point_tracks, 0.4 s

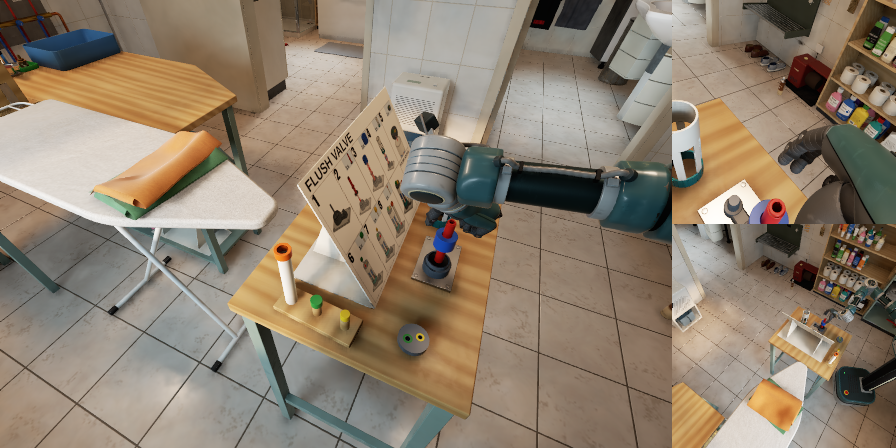R 221 -9 596, -2 40 92, 100 -6 5, 76, tips 15 2 124, 24 92 125, 7 92 125, -10 39 64, -21 39 58. Base. Head -3 45. Camera 573, 0 -71 -70
0: (482.5, 185.2, 0.486)
1: (428.6, 219.6, 0.594)
2: (478.7, 216.5, 0.599)
3: (0.015, 0.002, 0.124)
4: (0.024, 0.092, 0.125)
5: (0.007, 0.092, 0.125)
6: (-0.010, 0.039, 0.064)
7: (-0.021, 0.039, 0.058)
base: (0.000, 0.000, 0.000)
head: (-0.050, 0.779)

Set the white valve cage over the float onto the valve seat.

0: (497.4, 148.6, 0.479)
1: (439.1, 203.7, 0.564)
2: (479.3, 186.2, 0.598)
3: (0.015, 0.000, 0.124)
4: (0.024, 0.093, 0.125)
5: (0.007, 0.093, 0.125)
6: (-0.010, 0.040, 0.066)
7: (-0.021, 0.039, 0.060)
head: (-0.047, 0.780)
